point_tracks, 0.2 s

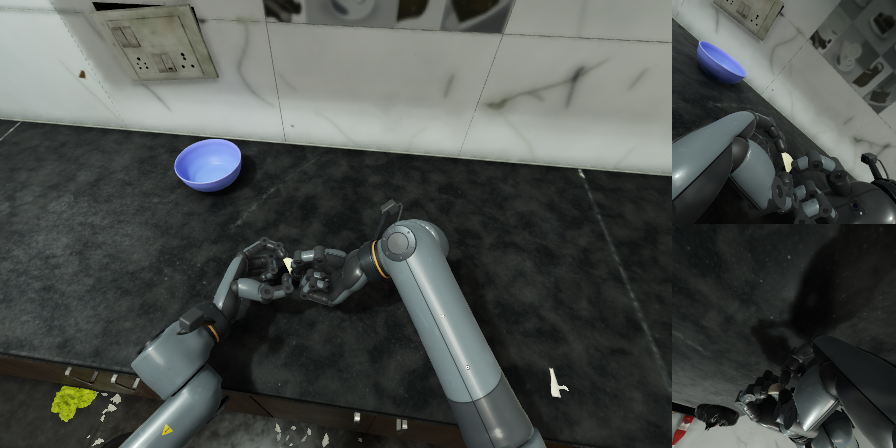R -77 76 570, -99 -13 4, -7 76 64, 0, tips 17 35 108, 25 55 109, 6 45 64, -14 43 56. L -79 74 577, 94 -13 33, 32 72 -62, 14, tips 17 -26 107, 26 -68 109, 6 -44 73, -13 -41 66. Camera 584, -1 -60 -80
0: (359.8, 277.4, 0.565)
1: (289.4, 263.6, 0.564)
2: (289.6, 271.6, 0.577)
3: (0.017, 0.035, 0.108)
4: (0.025, 0.055, 0.109)
5: (0.006, 0.045, 0.064)
6: (-0.014, 0.043, 0.056)
10: (215.6, 279.0, 0.537)
11: (291.6, 273.9, 0.566)
12: (286.9, 258.1, 0.587)
13: (0.017, -0.026, 0.107)
14: (0.026, -0.068, 0.109)
15: (0.006, -0.044, 0.073)
16: (-0.013, -0.041, 0.066)

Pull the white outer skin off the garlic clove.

0: (359.7, 277.3, 0.565)
1: (289.4, 263.5, 0.564)
2: (289.6, 271.4, 0.577)
3: (0.019, 0.040, 0.106)
4: (0.025, 0.050, 0.106)
5: (0.006, 0.045, 0.065)
6: (-0.014, 0.042, 0.057)
10: (215.7, 279.0, 0.537)
11: (291.8, 274.6, 0.565)
12: (286.8, 257.5, 0.588)
13: (0.017, -0.023, 0.108)
15: (0.006, -0.044, 0.074)
16: (-0.013, -0.040, 0.066)
